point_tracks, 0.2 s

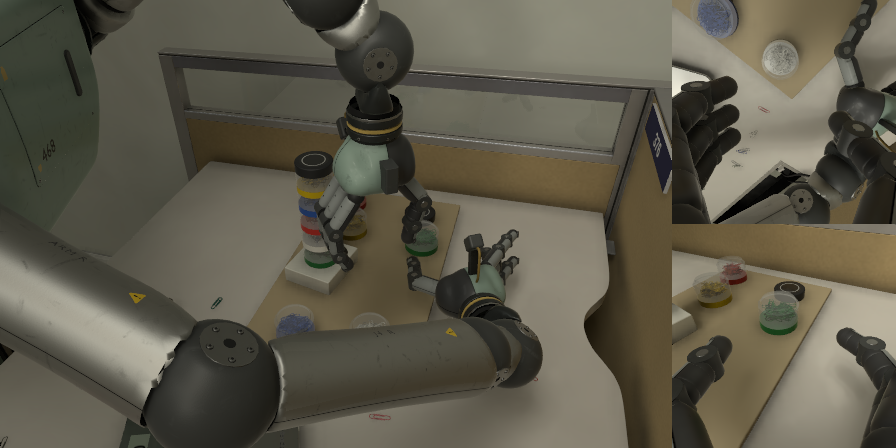R 170 52 823, -10 -41 91, 98 -18 3, 83, tips 0 -51 145, 23 101 131, 0 49 147, -23 101 131. L 48 20 664, 4 80 59, 96 -21 21, 71, tips 0 45 145, 23 -43 147, 0 -43 147, -23 -43 147. Base. Camera 609, -5 -81 -59
0: (472.1, 299.0, 0.714)
1: (412.9, 263.3, 0.822)
2: (478.6, 250.8, 0.825)
3: (0.000, -0.051, 0.145)
4: (0.023, 0.101, 0.131)
5: (0.000, 0.049, 0.147)
6: (-0.023, 0.101, 0.131)
10: (373.4, 153.2, 0.592)
11: (407.7, 231.2, 0.673)
12: (338.6, 246.9, 0.654)
13: (0.000, 0.045, 0.145)
14: (0.023, -0.043, 0.147)
15: (0.000, -0.043, 0.147)
16: (-0.023, -0.043, 0.147)
base: (0.000, 0.000, 0.000)

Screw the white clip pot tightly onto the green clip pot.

0: (472.3, 300.5, 0.737)
1: (414.7, 264.6, 0.844)
2: (479.1, 253.6, 0.847)
4: (0.023, 0.103, 0.128)
5: (0.000, 0.050, 0.147)
6: (-0.023, 0.103, 0.128)
10: (373.5, 196.6, 0.628)
11: (403.9, 260.4, 0.717)
12: (342.9, 288.5, 0.679)
13: (0.000, 0.048, 0.145)
14: (0.023, -0.046, 0.147)
15: (0.000, -0.046, 0.147)
16: (-0.023, -0.046, 0.147)
